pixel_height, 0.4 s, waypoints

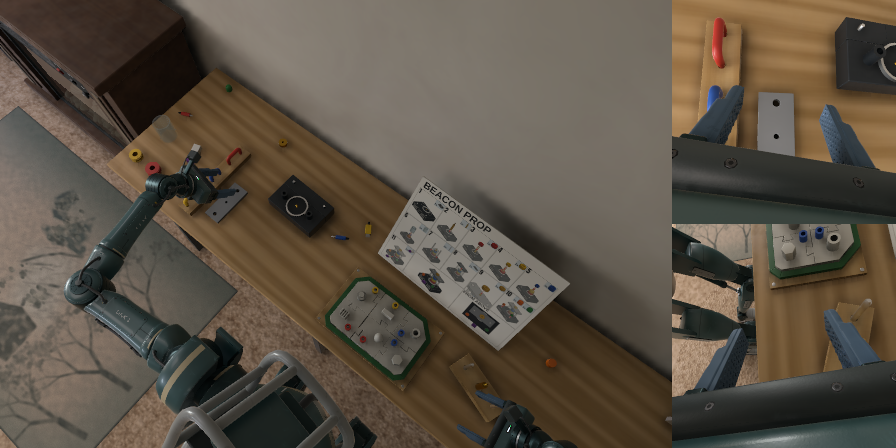R 297 1159 29, -58 71 41, 57 -1 82, 76. L -340 1221 650, 53 72 44, 65 -2 -76, 76. Base. Camera 1324, -1 92 39, 100 1 0

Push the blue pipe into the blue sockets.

R472411165499501500500 L208170083502482499500 B500500500
